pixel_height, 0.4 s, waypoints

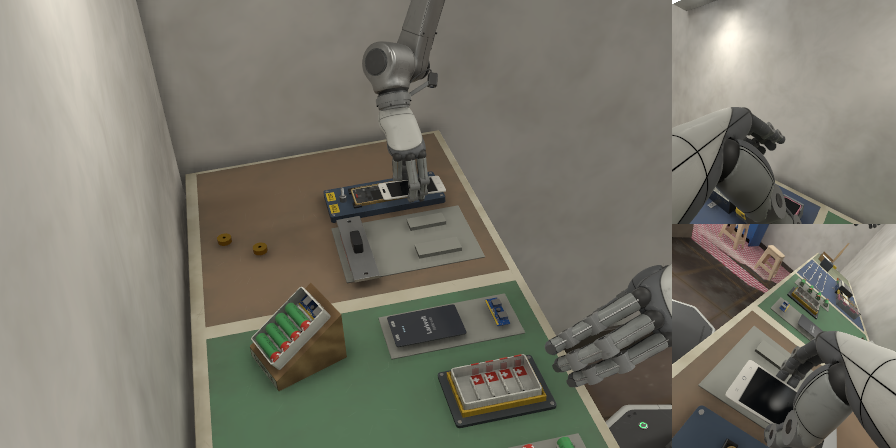R 56 868 1321, -4 100 -1, 17 0 -99, 51, tips 13 17 134, 26 84 136, 7 85 135, -11 44 63. L 185 604 619, -80 59 13, 43 40 81, 104, tips 9 10 133, 25 -112 135, 7 -113 135, -11 -113 131. Base. Camera 944, -6 58 81, 99 10 0

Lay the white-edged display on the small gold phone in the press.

R383174066498500509486t501509499i500495500m500495499r500503497 L576333340 B500500500
